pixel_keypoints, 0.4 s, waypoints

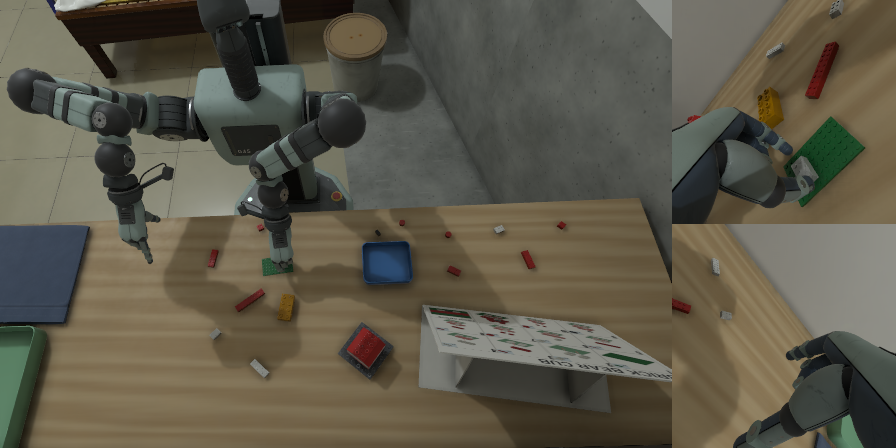R -409 35 934, 5 42 91, 1 91 -42, 61, tips 13 -11 103, 13 89 104, 5 37 62, -9 33 55. L -141 95 1078, 3 45 89, -13 -88 45, 17, tips 13 -19 105, 12 -60 106, 6 -37 56, -8 -35 49. Base. Camera 1037, -4 -42 -91

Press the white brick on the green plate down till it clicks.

R292488500322496502314550499t500500500i501500500m500500500r500500500 L442543486445553491446577490t500503500i500497500m499500506r500501505 B500500500
